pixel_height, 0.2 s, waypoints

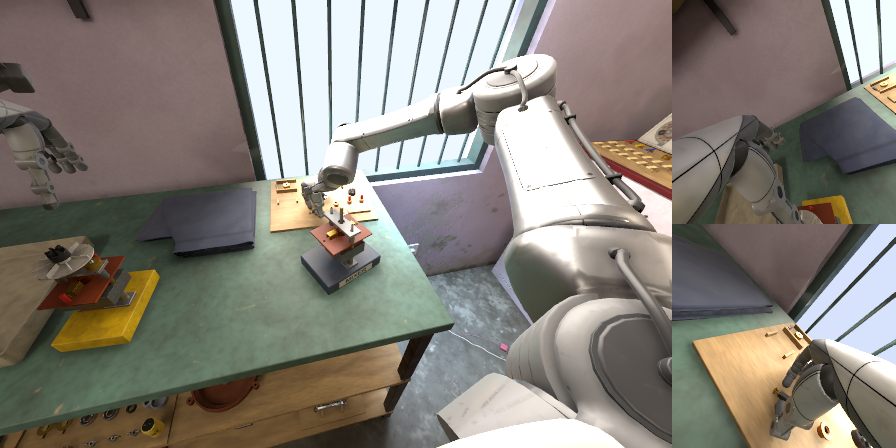R -68 482 619, -2 100 3, -56 -3 83, 11, tips 16 31 122, 18 70 124, 7 47 80, -11 44 71. L -445 221 364, 0 100 0, 46 0 -89, 104, tips 9 10 133, 25 -112 135, 6 -113 135, -11 -113 131. Base. Head -27 41. Camera 496, 0 65 76, 100 0 0

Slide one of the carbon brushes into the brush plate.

R313211011500500500493t500506498i501492497m500500498r500500498 L064180275500500500500
